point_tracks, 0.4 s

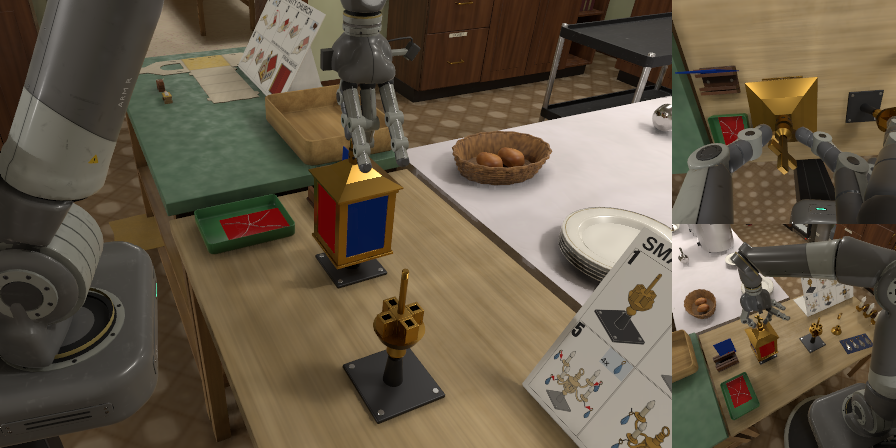R 36 -153 952, -2 83 56, 31 54 -78, 30, tips 0 -28 176, 30 124 157, 0 25 178, -30 121 161. Camera 1456, 2 -83 -56
0: (359.1, 65.5, 0.885)
1: (351.2, 128.5, 0.972)
2: (361.0, 140.4, 0.933)
3: (0.000, -0.028, 0.176)
4: (0.030, 0.124, 0.157)
5: (0.000, 0.025, 0.178)
6: (-0.030, 0.121, 0.161)

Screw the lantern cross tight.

0: (358.7, 65.7, 0.885)
1: (342.5, 131.7, 0.961)
2: (369.0, 137.2, 0.945)
3: (0.000, -0.027, 0.176)
6: (-0.030, 0.125, 0.157)
